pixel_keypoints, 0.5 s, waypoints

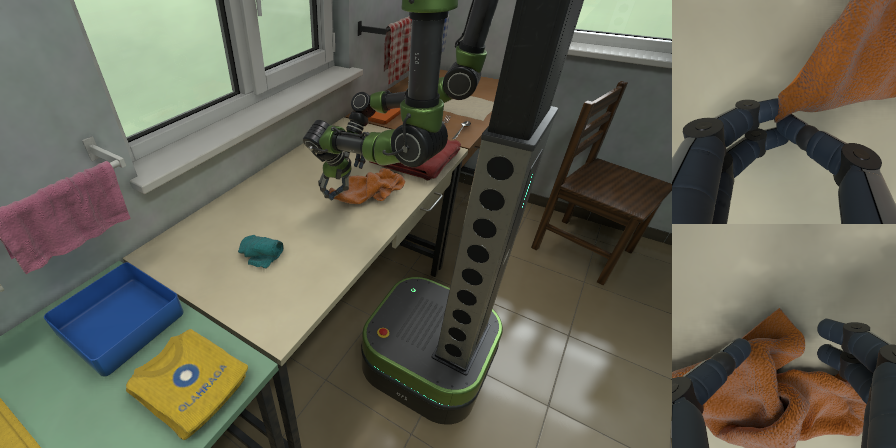R 64 -212 1527, 4 77 63, 62 -51 59, 54, tips 0 -36 145, 12 35 146, -12 35 147. L -14 -98 1344, -15 69 71, 98 2 19, 0, tips 0 3 141, 12 -8 145, -12 -2 143. Base. Camera 979, -3 -78 -62

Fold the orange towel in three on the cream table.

R515382509508430510524417508t500501500i500500500m500500500 L500413500t500483490i500518491m500511494 B500500500
